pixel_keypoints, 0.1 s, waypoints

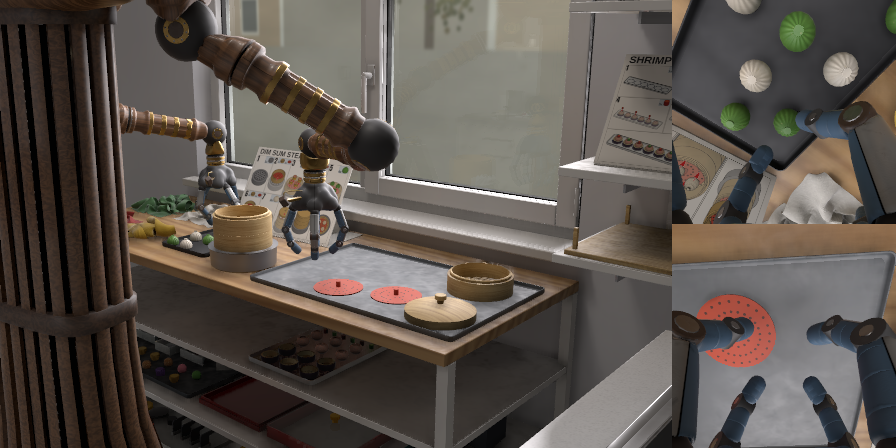R -55 62 2065, 0 97 25, 0 -25 97, 84, tips 0 -57 179, 47 0 179, 0 47 179, -45 0 179. L -384 -18 2546, 4 98 21, -76 16 -62, 43, tips 0 31 179, 146 0 158, 0 -32 179, -146 0 157. Base. Camera 670, 0 -97 -25

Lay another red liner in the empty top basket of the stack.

R501501482501572492501562472t500524500i478500500m500477500r522500500 L381437500376493501391488499t500499500i499500501m500501500r500500501 B500500500
